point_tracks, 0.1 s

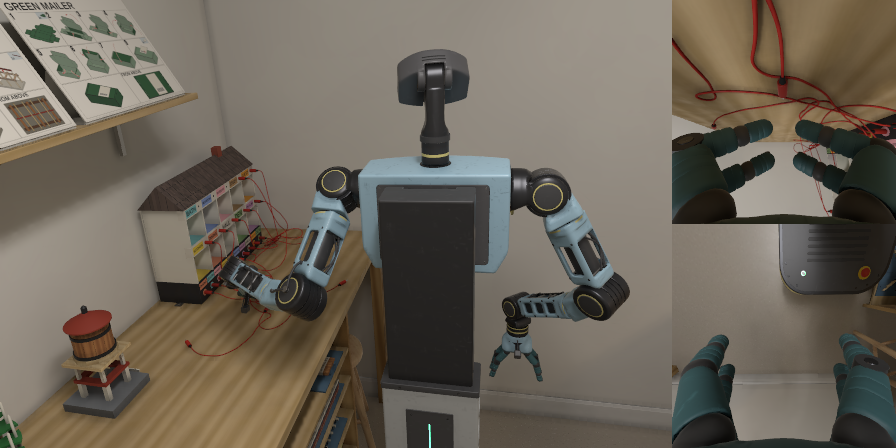R 530 433 1588, 8 93 36, -96 -2 28, 112, tips 19 -66 131, 19 66 131, -19 66 131, -19 -66 131. L -220 211 1659, 25 37 89, -96 -3 28, 19, tips 19 17 109, 19 -18 109, -19 -17 109, -19 17 109. Base. Camera 1681, -8 -93 -36
0: (516.1, 335.3, 1.545)
1: (538.4, 372.2, 1.569)
2: (491.3, 367.8, 1.606)
3: (0.019, -0.066, 0.131)
4: (0.019, 0.066, 0.131)
5: (-0.019, 0.066, 0.131)
6: (-0.019, -0.066, 0.131)
10: (248.2, 280.7, 1.551)
11: (257.7, 291.0, 1.664)
12: (269.3, 291.8, 1.653)
13: (0.019, 0.017, 0.109)
14: (0.019, -0.018, 0.109)
15: (-0.019, -0.017, 0.109)
16: (-0.019, 0.017, 0.109)
base: (0.000, 0.000, 0.000)

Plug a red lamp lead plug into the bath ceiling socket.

0: (516.0, 335.2, 1.545)
1: (538.3, 372.1, 1.569)
2: (491.2, 367.8, 1.607)
10: (249.1, 284.9, 1.557)
11: (258.7, 294.9, 1.670)
12: (269.8, 295.7, 1.660)
13: (0.019, 0.016, 0.108)
14: (0.019, -0.016, 0.108)
15: (-0.019, -0.015, 0.108)
16: (-0.019, 0.015, 0.108)
